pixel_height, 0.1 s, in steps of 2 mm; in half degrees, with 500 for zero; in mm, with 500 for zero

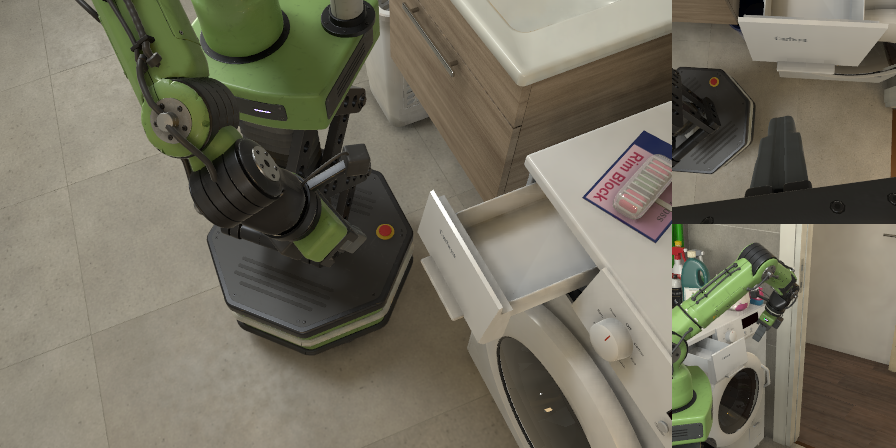R -41 624 362, 41 88 22, 56 -5 -83, 0. Camera 1578, -8 85 52, 100 10 0

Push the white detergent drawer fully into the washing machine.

R382243469509513491501
